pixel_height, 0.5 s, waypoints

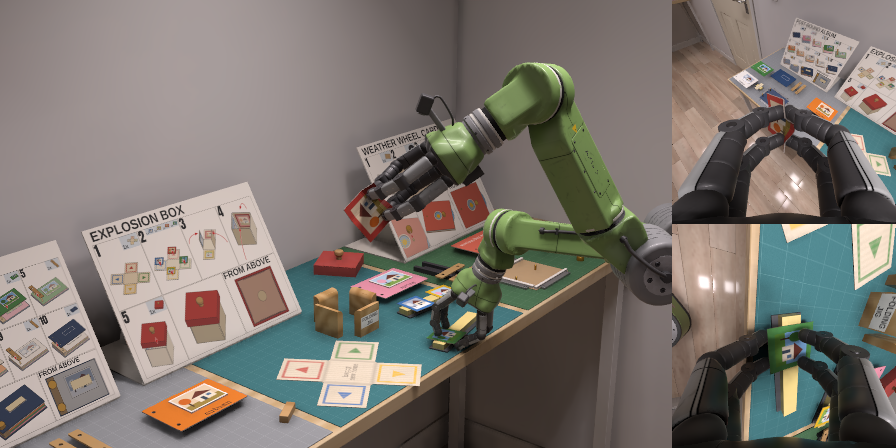R 218 808 1732, -36 91 21, -79 -42 45, 31, tips 18 -24 146, 18 24 146, -18 24 146, -18 -24 146. L 59 392 1268, -82 57 -3, -3 1 100, 0, tips 19 6 146, 18 -6 145, -18 -6 145, -18 6 146. Base. Camera 833, 0 32 95, 100 1 0

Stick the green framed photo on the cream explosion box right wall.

R451332024500498501501t500500500i500500500m500500500r500500500 L382200441500500500500t500486492i500517491m500517492r500484492
